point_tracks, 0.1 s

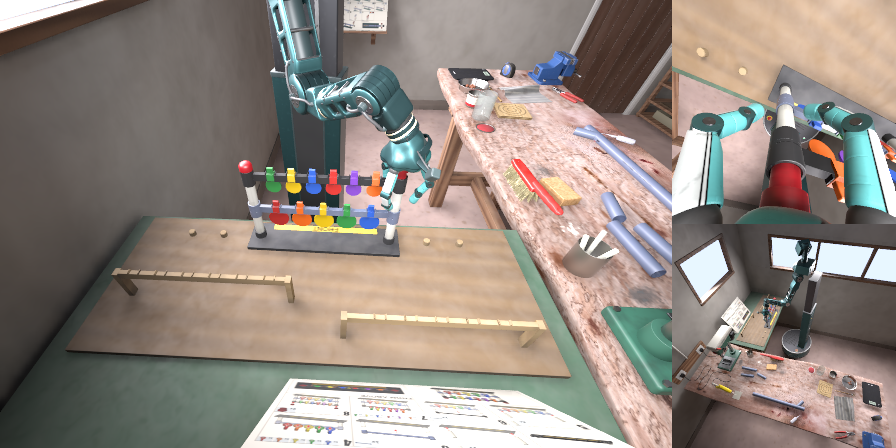R 140 -63 687, 0 70 71, -99 -10 9, 54, tips 0 -36 153, 30 18 152, -31 18 153. Base. Camera 612, 1 -71 -71
0: (405.2, 148.9, 0.602)
1: (413.0, 196.7, 0.684)
2: (379.9, 193.9, 0.691)
3: (0.000, -0.036, 0.153)
4: (0.030, 0.018, 0.152)
5: (-0.031, 0.018, 0.153)
base: (0.000, 0.000, 0.000)

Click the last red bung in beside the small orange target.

0: (404.7, 152.2, 0.607)
1: (412.6, 199.4, 0.688)
2: (379.8, 196.6, 0.695)
4: (0.031, 0.017, 0.152)
